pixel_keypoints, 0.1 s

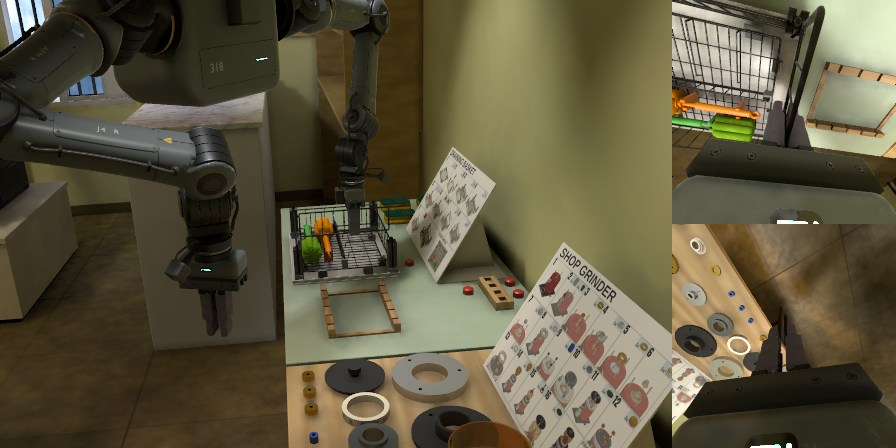R -184 161 1028, 4 94 34, -98 -3 20, 12. L 48 13 1722, 4 94 34, 10 33 -94, 8. Base. Camera 742, -4 -94 -34

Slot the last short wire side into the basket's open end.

R376545499393651499374649499 L516446504518512506516508502 B500500500
